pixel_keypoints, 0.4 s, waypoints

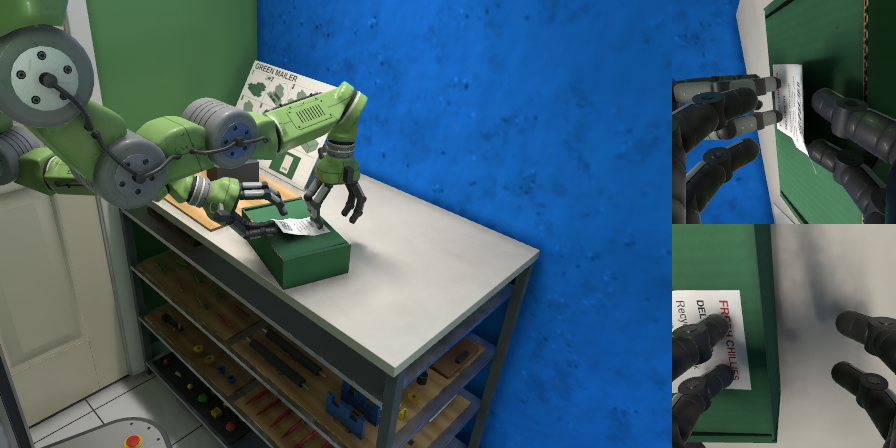R -6 -16 1157, -9 88 47, 88 -15 45, 64, tips 18 -40 146, 18 39 147, -18 40 147, -18 -42 147. L -128 -14 1084, 86 30 41, -45 82 35, 32, tips 19 24 146, 18 -24 146, -18 -24 146, -18 24 147. Base. Camera 1459, 6 -87 -49

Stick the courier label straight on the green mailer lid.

R501417501478496501514487503i500500500m500500500r500505501 L384460500432505501444472500t500500500i500500500m500500500r500499499 B500500500
